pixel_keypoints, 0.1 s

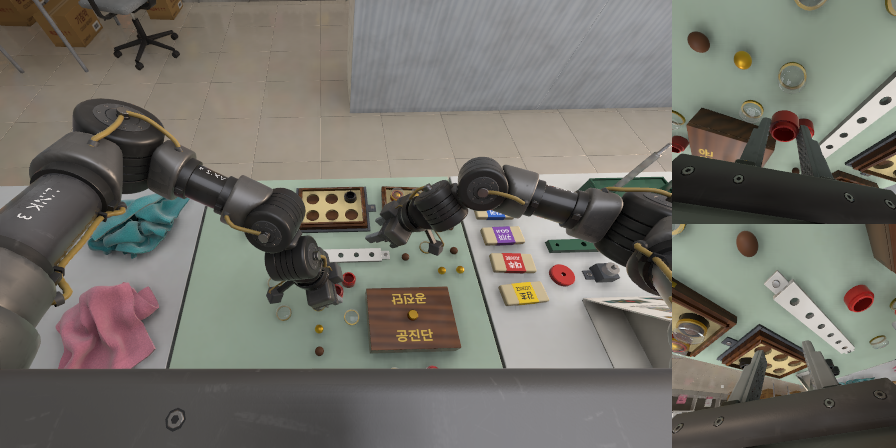R 97 14 741, -46 22 86, -49 74 -45, 46. L -2 150 686, 33 44 83, -20 -83 52, 34. Base. Head 0 58. Camera 722, 0 -53 -85

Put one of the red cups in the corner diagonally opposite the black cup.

R586524456554522461544557458 L472541542489551537496577546 B500500500
